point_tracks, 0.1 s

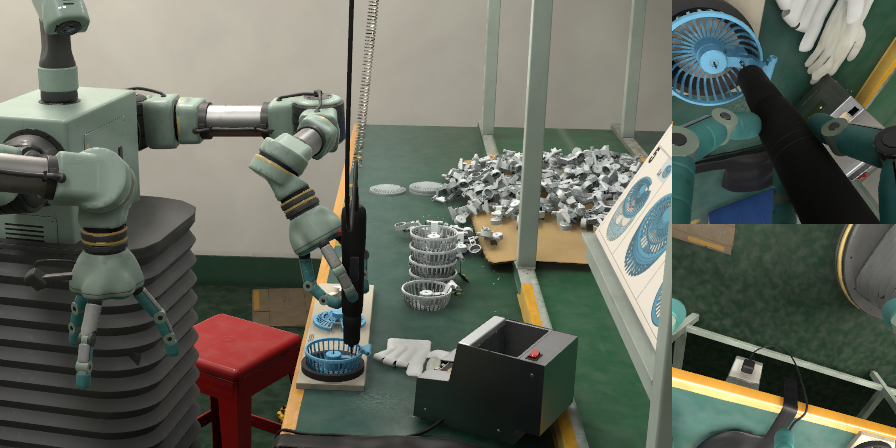R -301 173 1498, -1 95 30, 23 -29 93, 142, tips 0 -82 147, 71 41 147, -71 41 147. L 22 112 1795, 48 88 0, 72 -40 56, 37, tips 0 27 145, 24 -13 145, -22 -12 145. Base. Camera 786, 1 -95 -30
0: (105.2, 268.1, 1.462)
1: (82.9, 377.9, 1.423)
2: (134.1, 329.8, 1.573)
3: (0.000, -0.082, 0.147)
4: (0.071, 0.041, 0.147)
5: (-0.071, 0.041, 0.147)
10: (312.5, 227.2, 1.795)
11: (361.3, 285.2, 1.811)
12: (335.8, 300.5, 1.779)
13: (0.000, 0.027, 0.145)
14: (0.024, -0.013, 0.145)
15: (-0.022, -0.012, 0.145)
base: (0.000, 0.000, 0.000)

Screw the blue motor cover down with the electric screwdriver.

0: (105.5, 268.3, 1.462)
1: (83.2, 378.2, 1.423)
2: (134.3, 330.0, 1.573)
10: (311.7, 230.7, 1.797)
11: (357.1, 290.6, 1.808)
12: (338.3, 302.0, 1.784)
13: (0.001, -0.003, 0.128)
14: (-0.012, 0.010, 0.119)
15: (0.010, 0.005, 0.125)
